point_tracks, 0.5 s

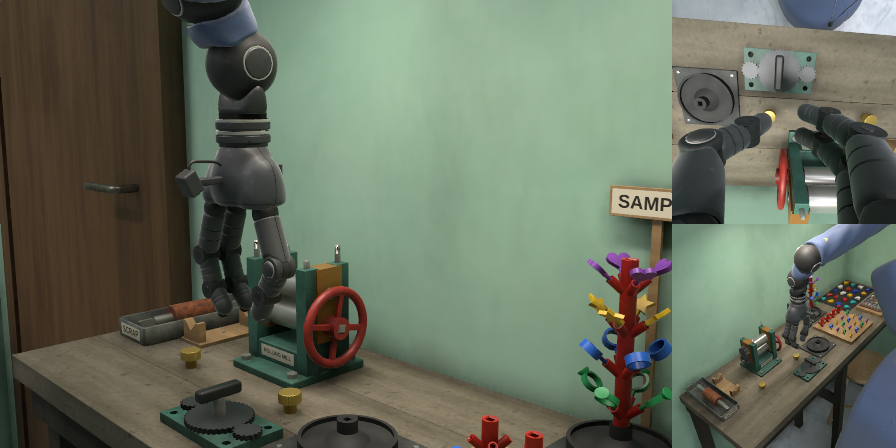R -101 87 833, 0 98 18, -68 -13 72, 27, tips 0 -26 177, 15 25 178, -15 24 178. Camera 1172, -1 -99 -15
0: (243.8, 194.8, 0.812)
1: (258.9, 303.1, 0.816)
2: (234.2, 294.8, 0.850)
3: (0.000, -0.026, 0.177)
4: (0.015, 0.025, 0.178)
5: (-0.015, 0.024, 0.178)

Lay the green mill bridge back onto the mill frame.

0: (213.8, 240.6, 0.780)
1: (229.7, 353.4, 0.783)
2: (204.8, 342.6, 0.817)
